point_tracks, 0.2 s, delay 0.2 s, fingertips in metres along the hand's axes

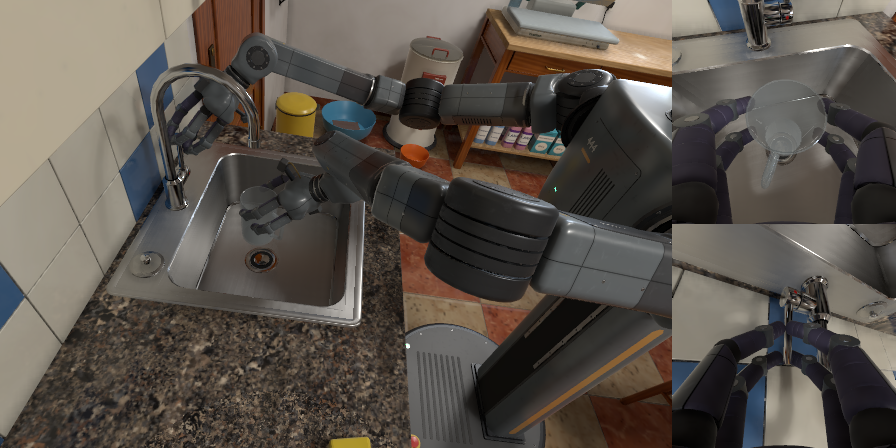R -359 -192 907, -73 64 26, 39 69 -60, 0, tips 22 -7 176, 22 12 176, -22 11 176, -22 -11 176. L -182 -40 946, -80 19 57, 34 -65 69, 76, tips 22 50 176, 22 -45 176, -22 -45 176, -22 48 176. Camera 855, 13 -69 -71
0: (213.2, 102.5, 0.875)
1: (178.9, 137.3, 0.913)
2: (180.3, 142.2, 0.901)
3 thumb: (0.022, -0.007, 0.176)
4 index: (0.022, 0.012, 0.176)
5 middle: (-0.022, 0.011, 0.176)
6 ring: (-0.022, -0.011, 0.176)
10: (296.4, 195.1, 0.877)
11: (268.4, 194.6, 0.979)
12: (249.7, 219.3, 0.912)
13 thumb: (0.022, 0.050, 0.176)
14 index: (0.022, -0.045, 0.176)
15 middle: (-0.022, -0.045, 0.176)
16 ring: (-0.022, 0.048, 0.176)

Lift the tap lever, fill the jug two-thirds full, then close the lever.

0: (213.2, 102.6, 0.875)
1: (178.9, 137.3, 0.913)
2: (180.3, 142.3, 0.901)
3 thumb: (0.022, 0.001, 0.172)
4 index: (0.022, -0.001, 0.171)
5 middle: (-0.022, -0.001, 0.171)
6 ring: (-0.022, 0.001, 0.171)
10: (297.1, 191.9, 0.859)
11: (267.2, 193.5, 0.955)
12: (250.9, 214.7, 0.900)
13 thumb: (0.022, 0.027, 0.172)
14 index: (0.022, -0.006, 0.165)
15 middle: (-0.022, -0.006, 0.165)
16 ring: (-0.022, 0.007, 0.164)
